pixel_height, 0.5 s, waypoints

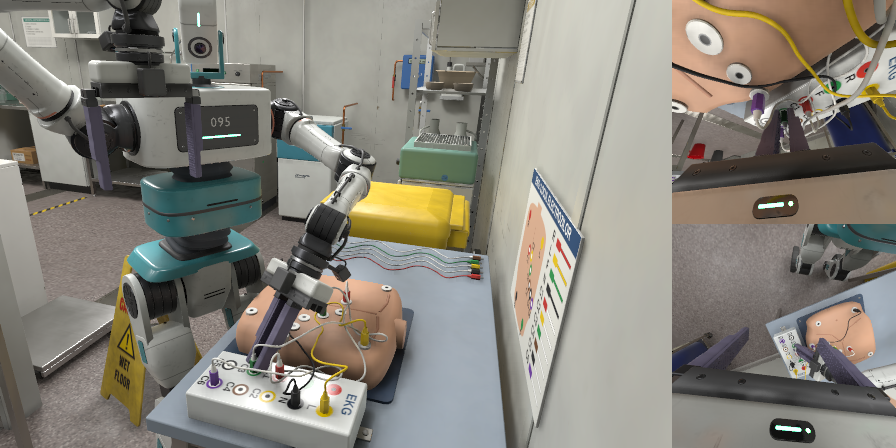R -282 165 662, 0 100 0, 74 0 68, 128. L -115 468 609, -41 82 -39, 68 0 -73, 13. Base. Camera 538, 1 34 94, 100 -3 0

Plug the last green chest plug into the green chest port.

R152174373 L254352086500500500515 B500500500
